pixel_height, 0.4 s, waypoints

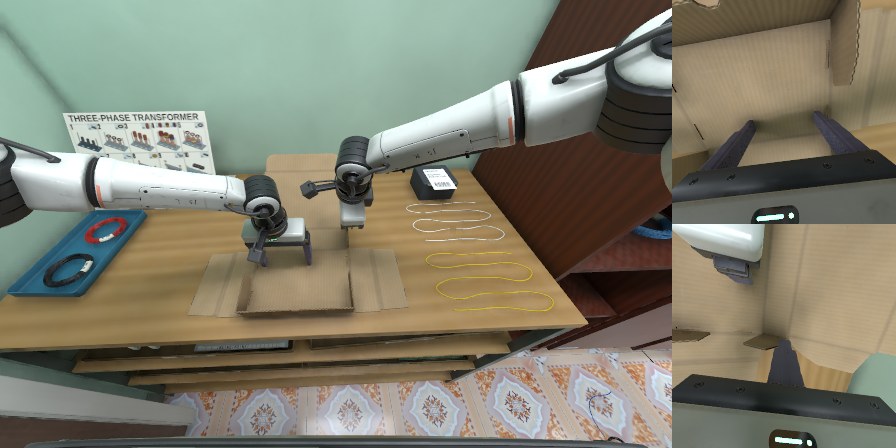R 29 437 414, -2 93 36, -4 -36 93, 0. L -134 513 343, 0 99 14, -100 0 -3, 109. Base. Head 0 47. Camera 529, 0 73 68, 100 0 0

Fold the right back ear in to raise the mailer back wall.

R347239080505499500500 L286263004500500500501 B500500500 E500499
